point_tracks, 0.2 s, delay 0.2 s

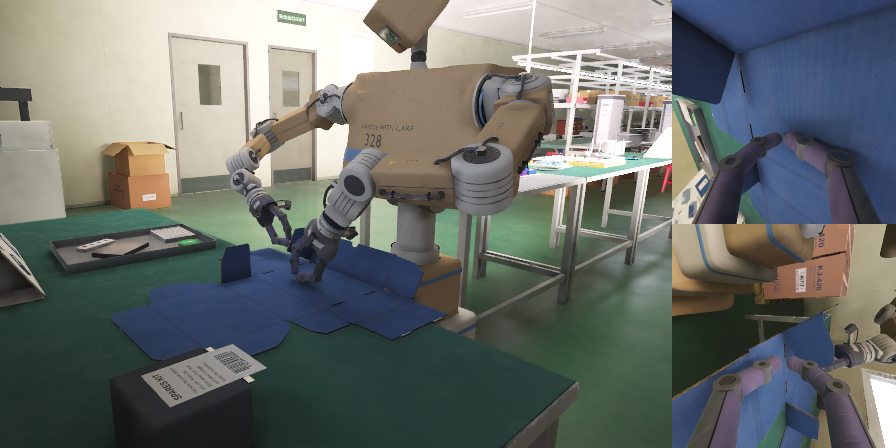R -125 37 1203, 54 64 -54, 28 -75 -60, 5, tips 0 -11 146, 0 10 147. L -81 106 1028, -46 66 60, 50 75 -44, 2, tips 0 9 145, 0 -10 147. Base. Camera 1159, 1 -97 -23
0: (263.9, 208.2, 1.268)
1: (284.6, 241.3, 1.210)
2: (286.7, 234.2, 1.195)
3: (0.000, -0.011, 0.146)
4: (0.000, 0.010, 0.147)
10: (322.3, 236.4, 0.957)
11: (300.0, 276.0, 1.023)
12: (295.3, 267.9, 1.033)
13: (0.000, 0.009, 0.145)
14: (0.000, -0.010, 0.147)
base: (0.000, 0.000, 0.000)

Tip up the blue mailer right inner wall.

0: (284.0, 214.4, 1.363)
1: (288.6, 244.7, 1.279)
2: (289.1, 237.6, 1.264)
3: (0.000, -0.010, 0.147)
10: (323.1, 239.2, 0.960)
11: (303.3, 282.2, 1.022)
12: (294.6, 267.4, 1.040)
13: (0.000, 0.028, 0.150)
14: (0.000, -0.011, 0.147)
